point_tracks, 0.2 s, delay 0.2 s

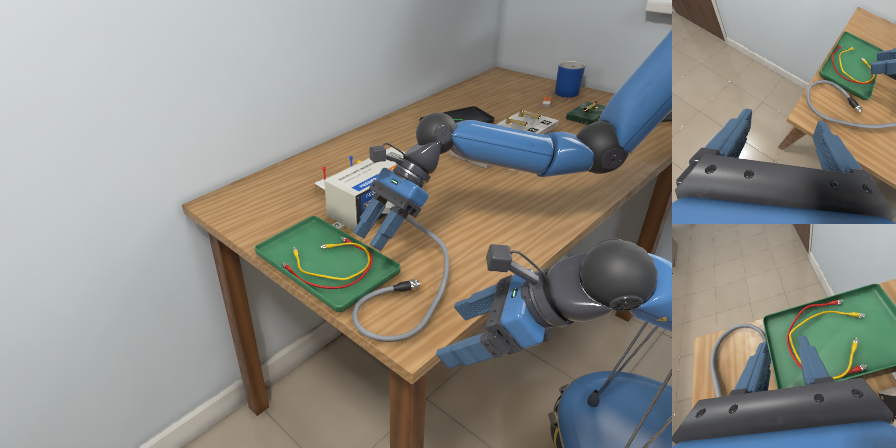R 63 22 1005, -54 84 7, -57 -43 70, 39. L 168 148 741, -64 41 65, 41 -53 74, 84. Base. Camera 681, -6 -83 -56
0: (404.8, 180.4, 0.996)
1: (379.3, 242.5, 0.984)
2: (359.5, 228.1, 1.025)
10: (534.7, 303.1, 0.663)
11: (466.4, 306.3, 0.780)
12: (448.0, 358.4, 0.702)
base: (0.000, 0.000, 0.000)

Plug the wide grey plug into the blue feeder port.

0: (441.0, 148.6, 0.953)
1: (415.3, 214.3, 0.938)
2: (389.0, 196.0, 0.993)
10: (534.4, 303.2, 0.663)
11: (466.2, 306.4, 0.780)
12: (447.8, 358.6, 0.702)
